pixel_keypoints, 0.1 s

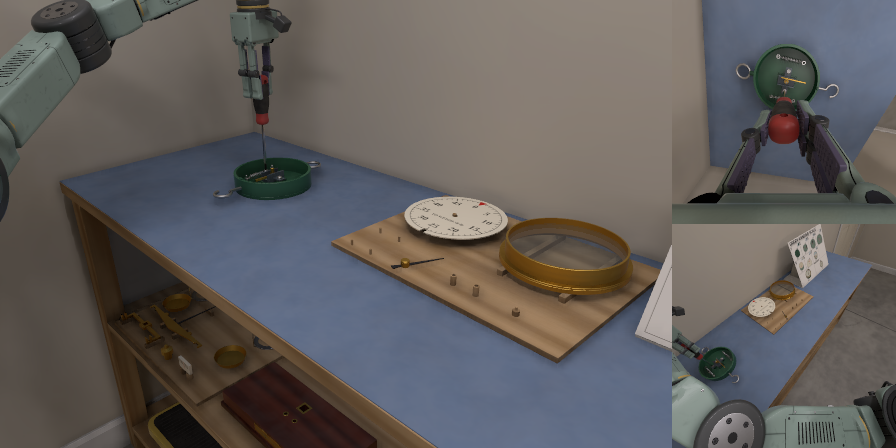R -156 -280 1161, 3 90 42, -58 36 -73, 31. Base. Camera 444, -3 -90 -42

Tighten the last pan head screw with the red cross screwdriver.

R418204501426292501421299501 B500500500
